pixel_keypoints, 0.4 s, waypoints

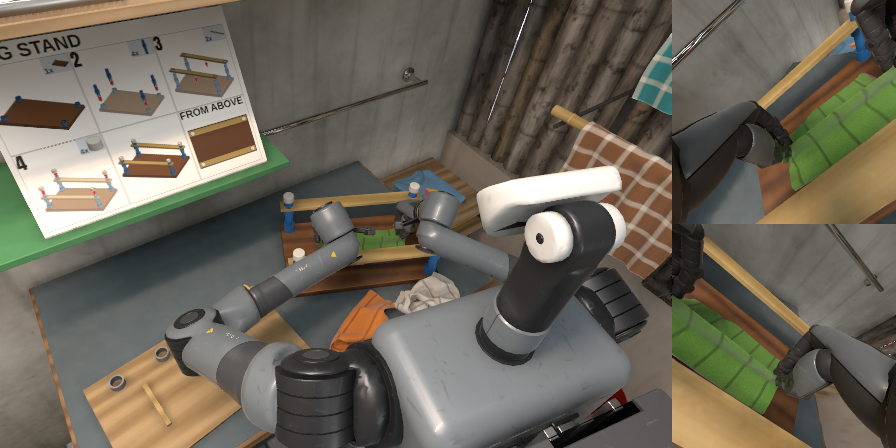R 174 21 1175, -8 66 74, -22 -74 64, 0, tips 15 39 122, 24 49 125, 6 49 124, -13 48 121. L -17 42 1139, -7 66 75, 10 75 -65, 0, tips 17 -47 122, 25 -59 124, 6 -55 125, -13 -51 121. Base. Camera 1730, 7 -70 -71

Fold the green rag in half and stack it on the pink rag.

R572466507564515509562506508t506526488i499482492m500492496r500500500 L494477507492530507491517511t504475487i498513495m500511495r500500500 B500500500
